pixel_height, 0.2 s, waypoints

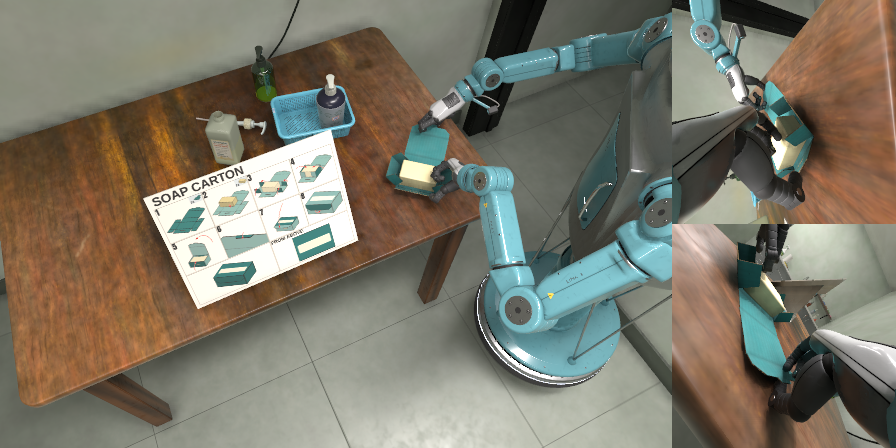R 249 1079 969, -41 91 5, -75 -31 -58, 7, tips 18 32 106, 18 63 108, 6 43 74. L 235 1035 736, -63 77 4, -16 -8 -98, 36, tips 15 -12 113, 15 -83 113, 6 -44 74. Base. Camera 1083, -1 86 52, 100 1 0

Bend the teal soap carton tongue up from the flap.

R424129000513508478501t500499500i500499500m500500500 L430188039497500499503i503496502m500500500 B500500500
